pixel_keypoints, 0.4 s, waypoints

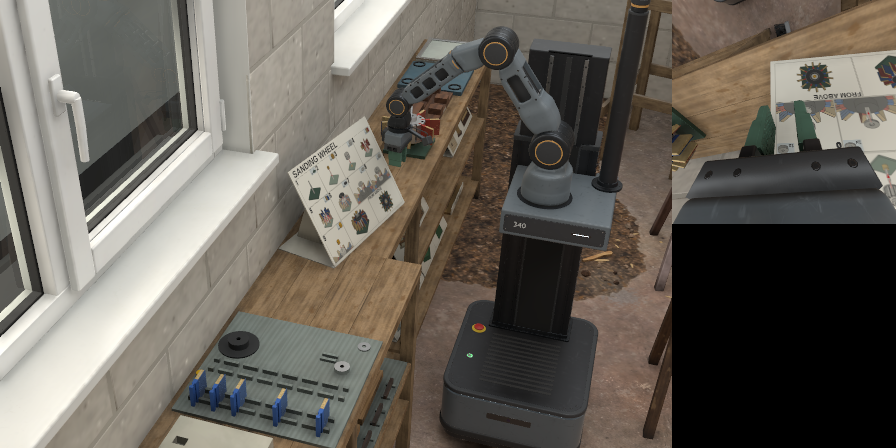R 186 -196 2724, -1 85 53, -43 48 -77, 26. Base. Camera 1437, 0 -85 -53

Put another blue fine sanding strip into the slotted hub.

R562349500563398500557407500 B510500500
